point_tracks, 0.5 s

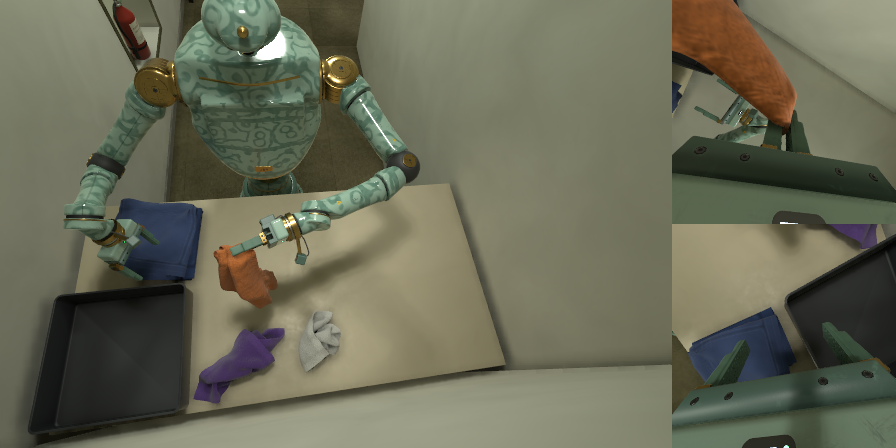R -536 98 943, 20 54 81, -13 84 -53, 101. L -233 63 784, -88 40 -27, 22 -17 -96, 7. Base. Camera 1186, 10 -42 -90
0: (112.8, 236.0, 0.845)
1: (153.6, 239.2, 0.974)
2: (134.9, 277.7, 0.911)
10: (282.4, 229.3, 0.816)
11: (234.9, 249.4, 0.771)
12: (235.7, 250.5, 0.797)
base: (0.000, 0.000, 0.000)

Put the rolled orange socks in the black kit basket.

0: (112.7, 236.1, 0.845)
1: (153.5, 239.2, 0.974)
2: (134.8, 277.8, 0.911)
10: (284.5, 229.3, 0.812)
11: (237.0, 249.7, 0.767)
12: (237.6, 250.9, 0.790)
